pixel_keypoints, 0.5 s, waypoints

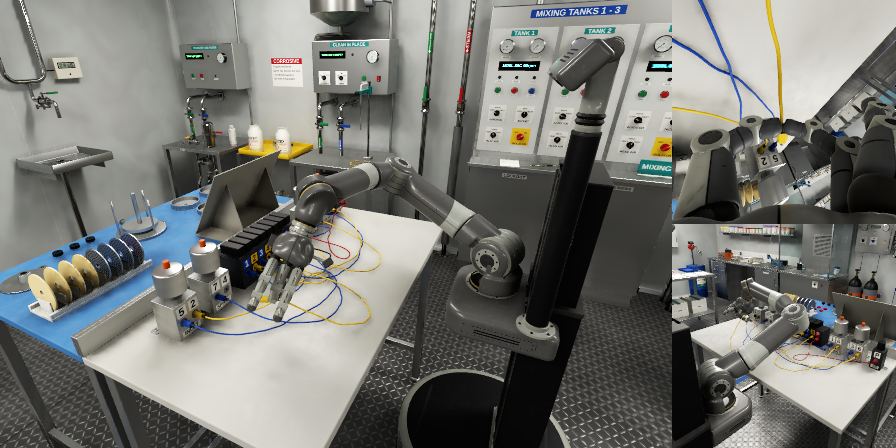R -154 188 917, -38 92 -1, 2 0 -100, 0, tips 0 -15 158, 30 106 171, 0 9 160, -30 107 170. Base. Camera 668, -2 -91 -42

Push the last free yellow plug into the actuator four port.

R443538576422597569420598579t500502499i500500500m500496497r500500500 B500500500
